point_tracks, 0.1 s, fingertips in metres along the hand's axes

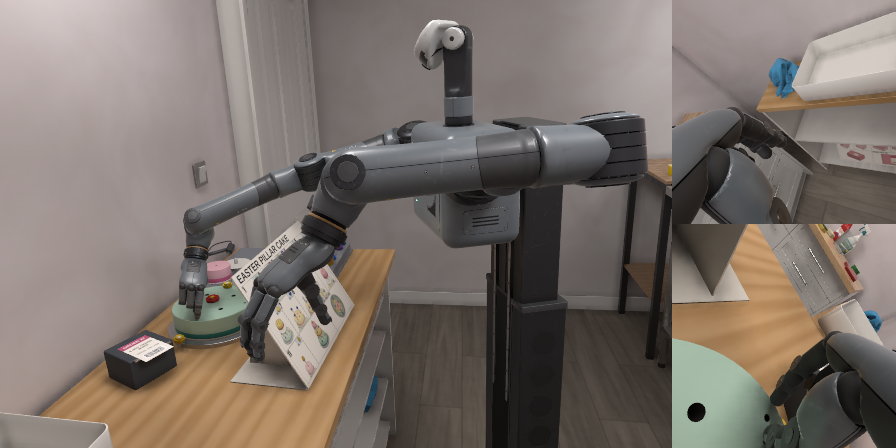R -373 230 1353, -14 97 21, 13 23 -97, 7, tips 17 29 123, 25 62 124, 6 43 68, -13 41 61. L -68 149 724, 8 96 28, 85 -21 48, 96, tips 17 13 122, 29 -106 123, 6 -107 125, -18 -107 121. Base. Camera 671, -8 -95 -29
0: (198.0, 266.9, 1.328)
1: (195.0, 308.0, 1.366)
2: (193.6, 312.0, 1.340)
3 thumb: (0.017, 0.029, 0.123)
4 index: (0.025, 0.062, 0.124)
5 middle: (0.006, 0.043, 0.068)
6 ring: (-0.013, 0.041, 0.061)
10: (278.3, 248.3, 0.690)
11: (322.6, 315.9, 0.752)
12: (249.2, 341.2, 0.696)
13 thumb: (0.017, 0.013, 0.122)
14 index: (0.029, -0.106, 0.123)
15 middle: (0.006, -0.107, 0.125)
16 ring: (-0.018, -0.107, 0.121)
base: (0.000, 0.000, 0.000)

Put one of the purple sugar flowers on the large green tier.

0: (197.8, 264.7, 1.327)
1: (195.2, 304.9, 1.372)
2: (192.9, 310.9, 1.332)
3 thumb: (0.017, 0.020, 0.124)
4 index: (0.026, 0.073, 0.125)
5 middle: (0.006, 0.043, 0.074)
6 ring: (-0.013, 0.040, 0.066)
10: (278.3, 248.2, 0.691)
11: (322.7, 315.8, 0.752)
12: (249.3, 341.1, 0.697)
